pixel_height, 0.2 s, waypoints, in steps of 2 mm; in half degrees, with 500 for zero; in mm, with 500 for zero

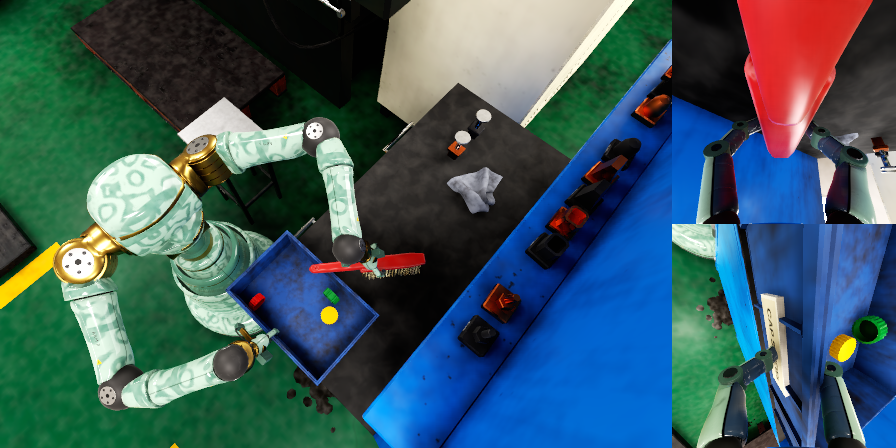R -149 934 67, 33 87 36, 60 -49 63, 0, tips 0 -6 95, 0 3 95. L 110 890 234, 49 87 5, -11 0 99, 29, tips 0 20 96, 0 -20 96. Camera 1822, 0 94 35, 100 0 0

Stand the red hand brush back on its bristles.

R280321437500499500500t500528477i500468447 L396243466500466500485t500468483i500541464
